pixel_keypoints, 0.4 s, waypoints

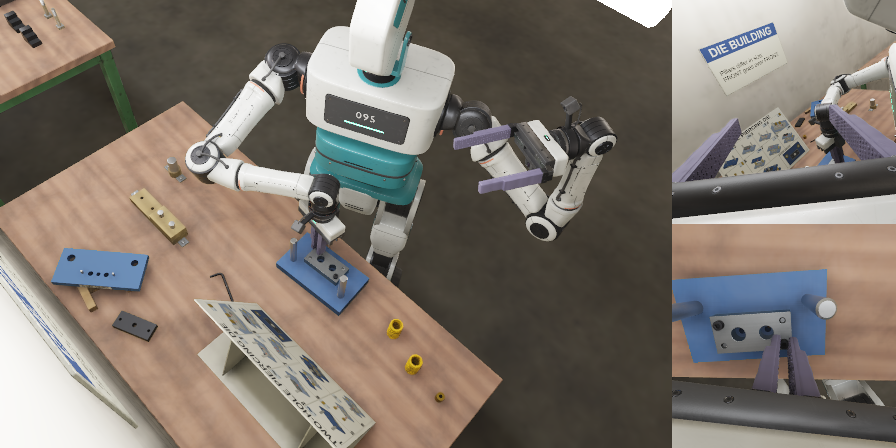R -47 62 1409, -8 54 84, -63 -68 37, 12. L 270 -120 1041, -98 22 -4, -19 -70 69, 128. Base. Camera 1283, 7 -54 -84

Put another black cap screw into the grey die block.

R484497500483544495481522504 L691390500 B500500500
